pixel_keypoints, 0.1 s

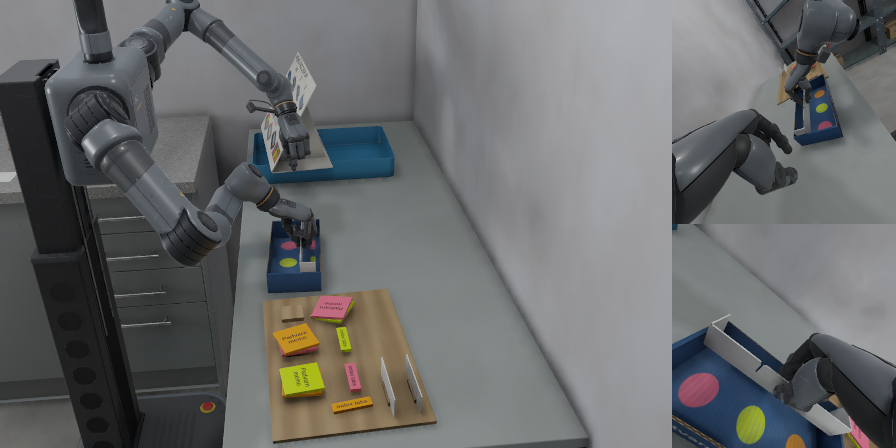R -87 43 1708, 14 88 46, 99 -15 -1, 0, tips 17 38 123, 24 52 124, 6 52 124, -13 42 57. L -119 -171 1881, 7 91 41, -46 -33 82, 10, tips 17 -28 124, 25 -65 125, 6 -44 75, -13 -40 67. Base. Camera 909, -3 -88 -47

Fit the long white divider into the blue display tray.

R458469504461532504469530504t502514495i499491496m500494497r500499501 L453346500454406502460411498t500500500i500500500m500500501r500499500 B500500500
